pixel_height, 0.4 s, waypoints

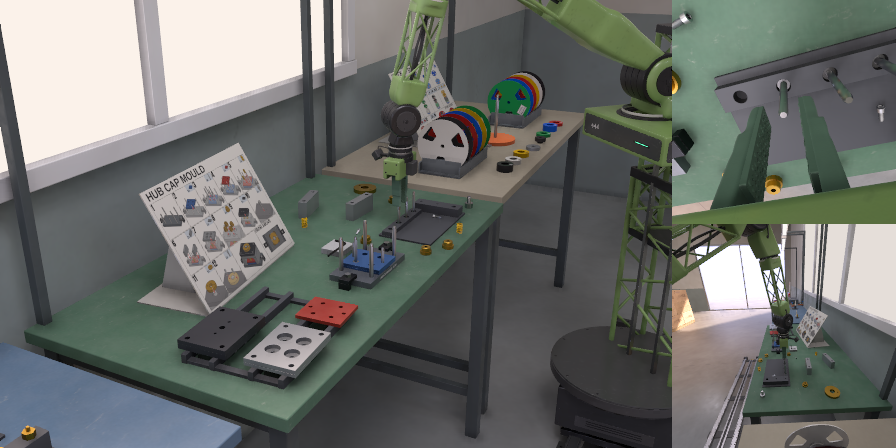R 161 718 1937, 0 100 0, 49 0 87, 26. Base. Camera 788, -1 37 93, 100 2 0

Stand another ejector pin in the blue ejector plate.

R398211051500500500500 B500500500
